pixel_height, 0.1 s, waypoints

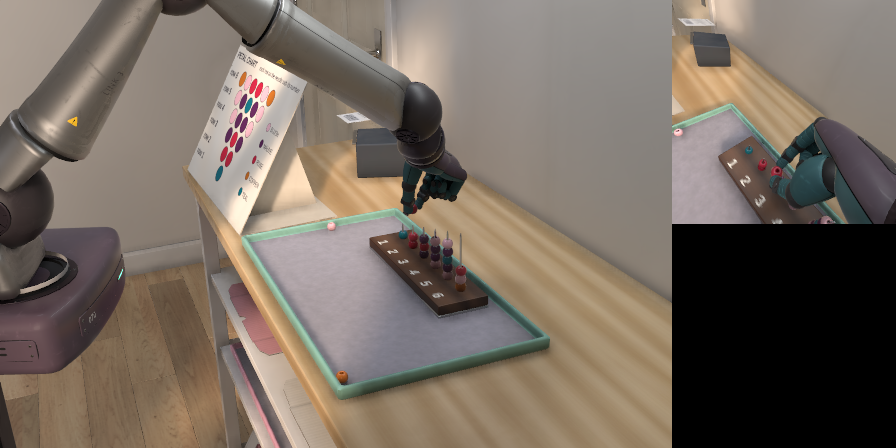R 97 477 1201, -27 93 26, 69 0 72, 3, tips 15 33 125, 16 58 126, 6 44 68, -10 42 61, -22 41 55. Camera 598, -2 39 92, 100 5 0

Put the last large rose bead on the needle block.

R438206136500487500497t501506498i501494498m500500499r500500500l500500500
